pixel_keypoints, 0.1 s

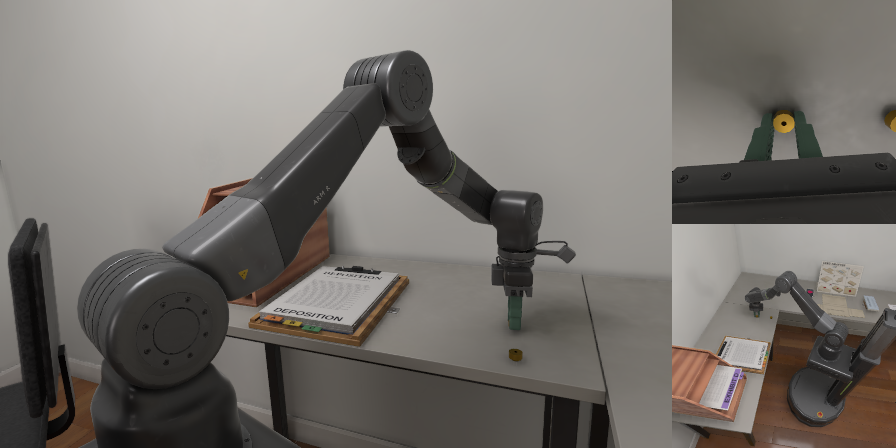R 357 192 885, 6 97 23, -27 24 -93, 22. Base. Camera 1209, -6 -97 -23

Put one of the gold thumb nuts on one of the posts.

R676543500673623496674633503
